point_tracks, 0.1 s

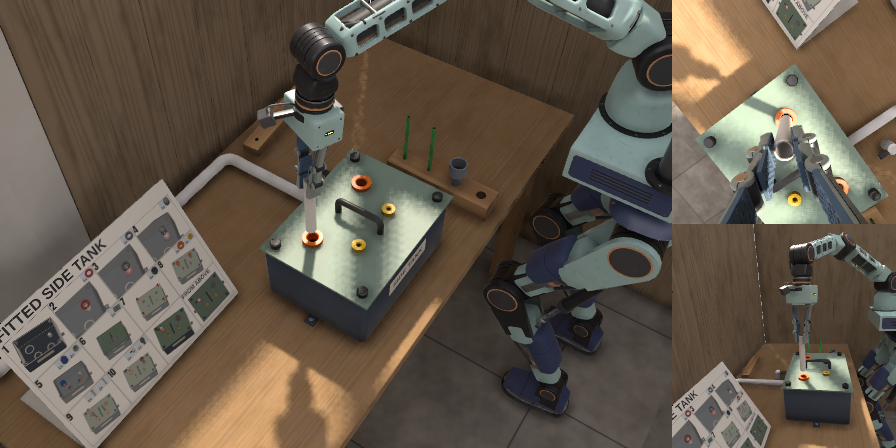R -49 -74 1362, -7 67 74, -56 -64 52, 20. Base. Camera 1324, -1 -63 -78
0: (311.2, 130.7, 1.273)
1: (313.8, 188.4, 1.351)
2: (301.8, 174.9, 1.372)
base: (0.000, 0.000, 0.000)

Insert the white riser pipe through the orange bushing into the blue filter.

0: (311.4, 132.2, 1.276)
1: (310.9, 186.2, 1.359)
2: (304.9, 179.4, 1.370)
